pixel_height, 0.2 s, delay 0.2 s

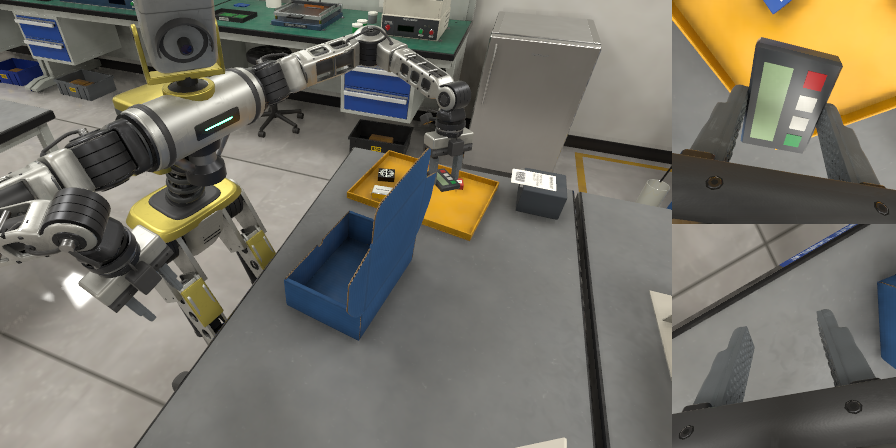R -275 514 436, 15 96 24, 54 -28 80, 50. L 284 589 911, 4 99 -10, 95 -1 31, 53. Base. Camera 702, 0 64 77, 100 -1 0

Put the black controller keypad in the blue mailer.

R160297188 L416175136500466501487 B500500500
